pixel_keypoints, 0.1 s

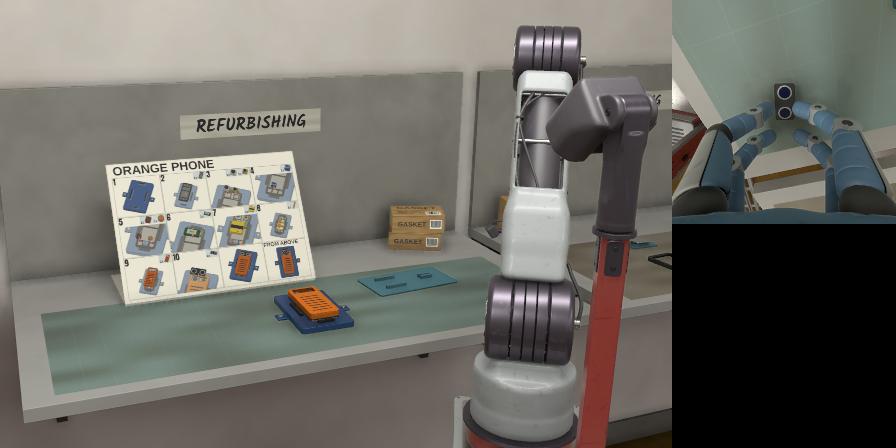R 397 129 1765, -1 95 31, -14 -31 94, 19, tips 18 -18 147, 18 17 147, -18 18 146, -18 -17 146. Base. Camera 661, 1 -96 -29

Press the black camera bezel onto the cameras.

R690517504688602504682593501t500500499i500500500m500500500r500500500 B500500500
